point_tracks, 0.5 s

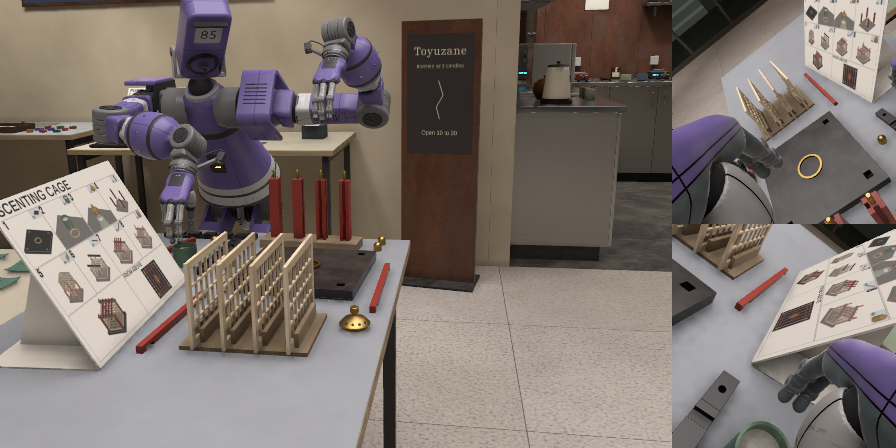R -352 19 1563, 2 97 25, -17 25 -95, 75, tips 15 2 125, 24 92 126, 6 92 125, -10 41 66. L -28 -268 1654, 2 97 25, 24 -25 94, 96, tips 15 12 123, 21 -106 124, 4 -106 125, -13 -107 122. Base. Camera 481, -2 -97 -25
0: (178.8, 180.3, 1.533)
1: (190.5, 226.2, 1.608)
2: (174.6, 236.9, 1.517)
3: (0.015, 0.002, 0.125)
4: (0.024, 0.092, 0.126)
5: (0.006, 0.092, 0.125)
6: (-0.010, 0.041, 0.066)
10: (322.0, 62.9, 1.624)
11: (329.2, 111.1, 1.709)
12: (317.1, 115.7, 1.600)
13: (0.015, 0.012, 0.123)
14: (0.021, -0.106, 0.124)
15: (0.004, -0.106, 0.125)
16: (-0.013, -0.107, 0.122)
base: (0.000, 0.000, 0.000)

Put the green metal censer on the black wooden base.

0: (180.1, 198.7, 1.545)
1: (191.7, 243.5, 1.620)
2: (176.1, 255.0, 1.529)
3: (0.015, 0.003, 0.125)
4: (0.024, 0.090, 0.126)
5: (0.006, 0.090, 0.125)
